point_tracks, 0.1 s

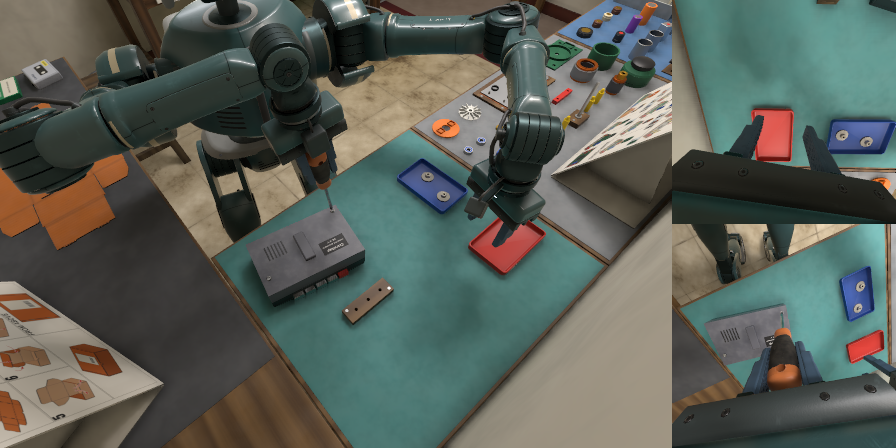R -26 -89 619, 20 52 83, 85 -51 12, 31. L 268 4 664, 6 56 83, -46 -72 52, 55. Base. Camera 676, -5 -56 -83
0: (299.3, 114.0, 0.519)
1: (306.0, 176.8, 0.616)
2: (332.6, 161.5, 0.622)
10: (507.8, 181.3, 0.564)
11: (471.9, 210.5, 0.683)
12: (500.5, 241.2, 0.644)
base: (0.000, 0.000, 0.000)

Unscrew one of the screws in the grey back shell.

0: (297.9, 114.0, 0.519)
1: (312.6, 171.9, 0.618)
2: (323.6, 166.4, 0.620)
